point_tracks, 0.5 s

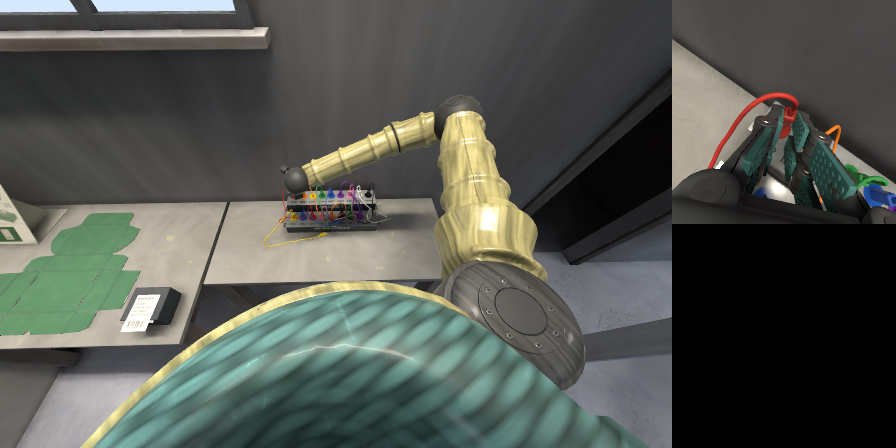R -180 -144 953, -23 -2 97, 93 -30 21, 13. Base. Head -30 54. Camera 836, 0 -58 -81
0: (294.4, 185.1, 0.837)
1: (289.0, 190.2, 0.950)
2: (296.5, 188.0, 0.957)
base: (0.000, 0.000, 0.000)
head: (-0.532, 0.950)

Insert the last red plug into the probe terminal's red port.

0: (294.9, 188.8, 0.853)
1: (291.2, 192.8, 0.967)
2: (295.6, 191.5, 0.971)
head: (-0.529, 0.948)
